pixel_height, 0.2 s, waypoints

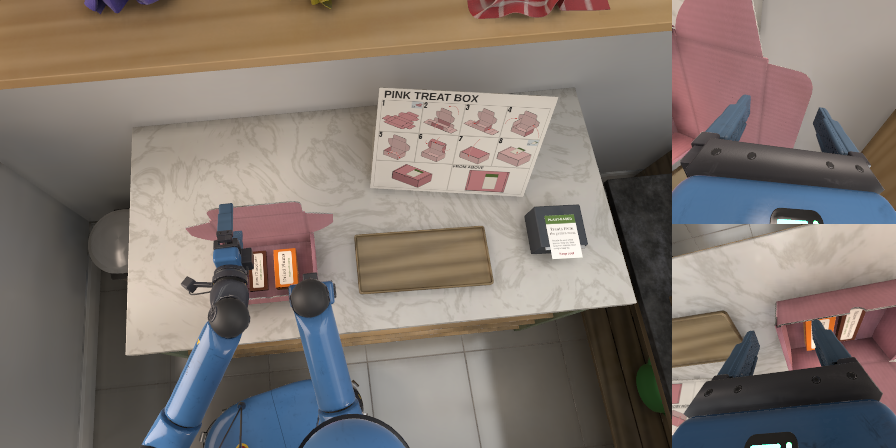R -60 1186 220, -2 97 24, -99 0 -10, 74. L -231 1025 337, -11 31 95, -4 -95 31, 89. Base. Camera 1292, 0 95 31, 100 0 0

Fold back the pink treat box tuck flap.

R312290106 L230213261500500499500 B500500501
